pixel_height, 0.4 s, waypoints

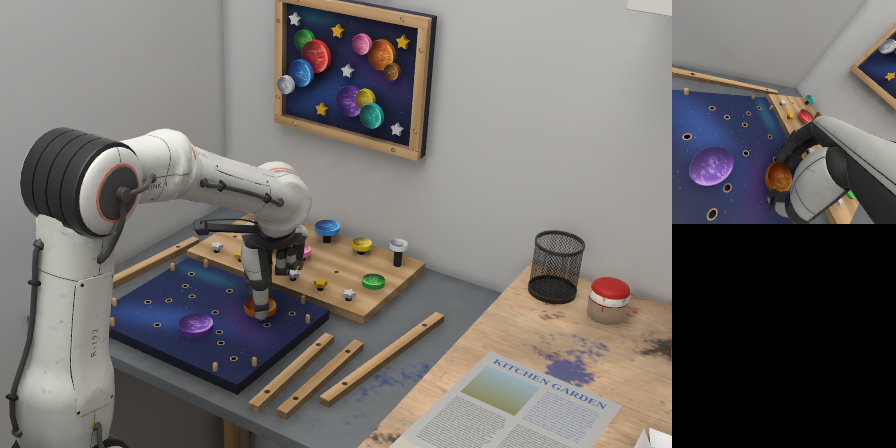R -102 837 1335, 0 100 -1, -11 1 99, 46, tips 22 33 176, 33 100 178, 9 101 178, -14 60 80, -31 59 72. Base. Camera 886, 2 46 89, 100 -3 0

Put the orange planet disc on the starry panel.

R259303043500500500485t501511498i499494499m500495499r500500500l501500500 B500500500
